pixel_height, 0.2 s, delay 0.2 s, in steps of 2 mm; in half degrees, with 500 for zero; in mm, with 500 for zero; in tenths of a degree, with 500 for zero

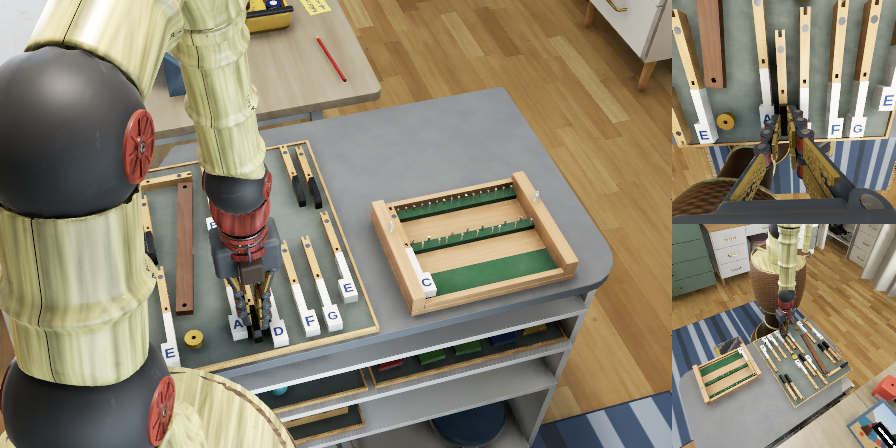R -118 986 696, 0 100 -1, 96 0 27, 10. Base. Camera 1754, 0 75 66, 100 -1 0

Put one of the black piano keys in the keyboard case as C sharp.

R252303394500500500490
